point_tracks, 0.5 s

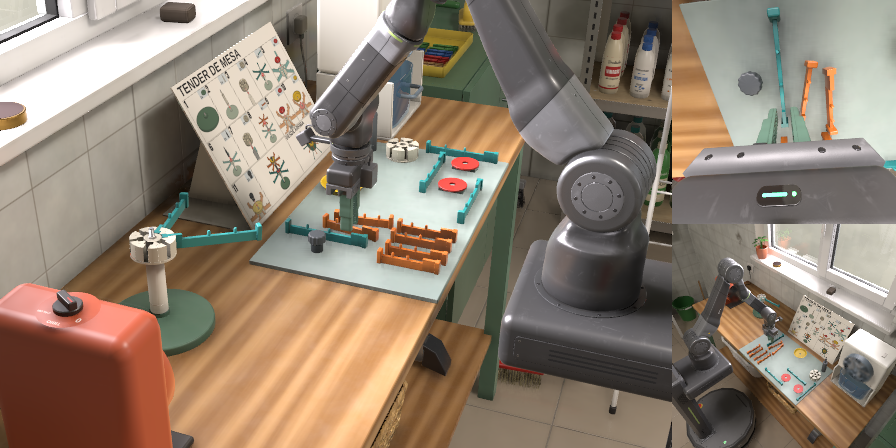R 24 -7 1659, -1 87 49, 36 -45 82, 18. Base. Camera 859, 1 -87 -49
0: (349.5, 157.7, 1.600)
1: (344.7, 224.1, 1.643)
2: (352.2, 214.4, 1.675)
base: (0.000, 0.000, 0.000)

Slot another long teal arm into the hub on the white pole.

0: (349.4, 173.7, 1.615)
1: (344.5, 239.1, 1.658)
2: (352.1, 229.2, 1.689)
